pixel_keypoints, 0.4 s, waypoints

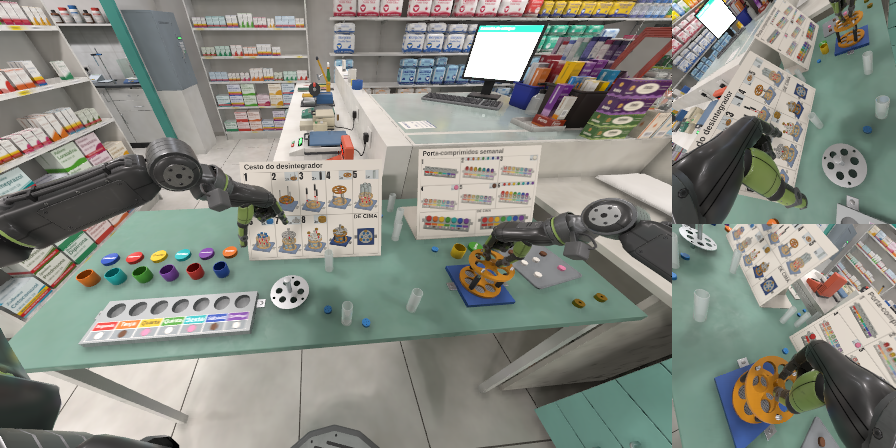R 406 92 573, -1 75 66, -65 -50 56, 3, tips 15 35 124, 16 60 125, 7 45 63, -10 43 56, -22 42 51. L -165 15 522, 0 76 65, -72 45 -53, 65, tips 15 7 124, 15 -101 125, 6 -43 74, -10 -40 66, -21 -39 59. Base. Camera 556, 0 -76 -65

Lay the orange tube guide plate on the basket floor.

R680505513658558515652553508t501512496i502488496m500500500r500500500l500500500 L416442500414521504443497497t500500500i500499499m500500500r500500500l501500500 B500500500
